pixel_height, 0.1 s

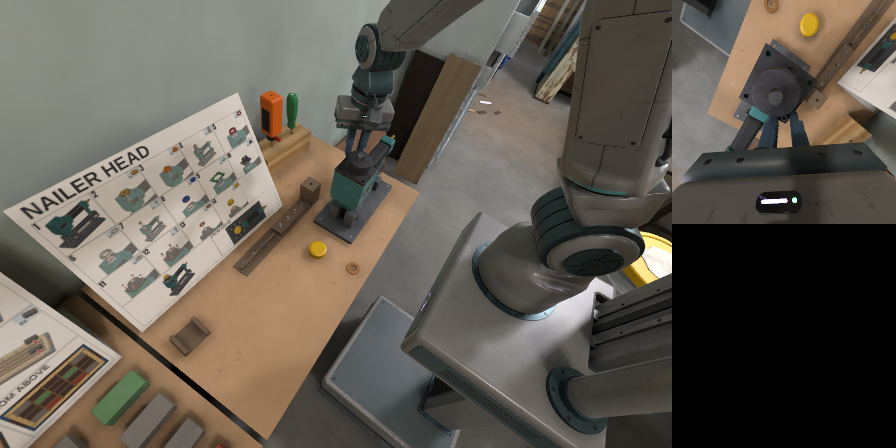R 113 444 545, 0 100 0, -99 0 -11, 16. Base. Camera 650, 13 79 59, 99 -16 0

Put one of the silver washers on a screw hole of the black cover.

R353148211500500500508 B500500500
